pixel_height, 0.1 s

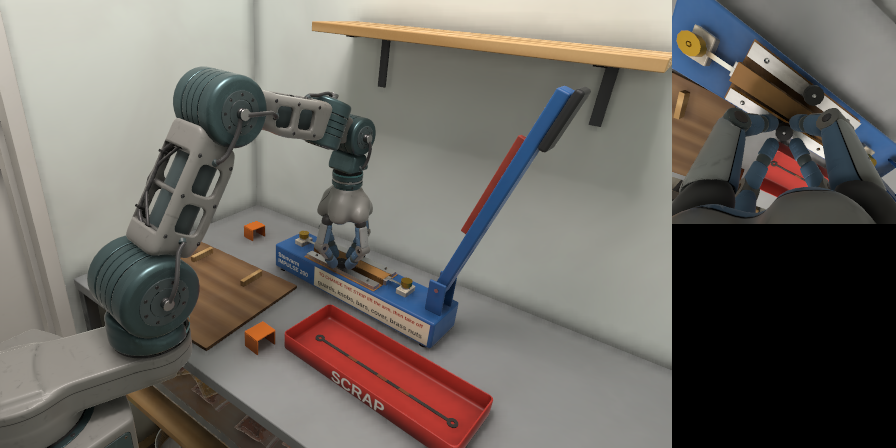R 42 485 837, 1 100 0, 65 -1 -76, 29, tips 0 -24 157, 24 0 158, 0 24 158, -24 0 158. Base. Camera 587, 3 44 90, 100 -6 0

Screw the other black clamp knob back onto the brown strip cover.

R341256101499445501501t500500500i500500500m500500500r499500500 B500500500
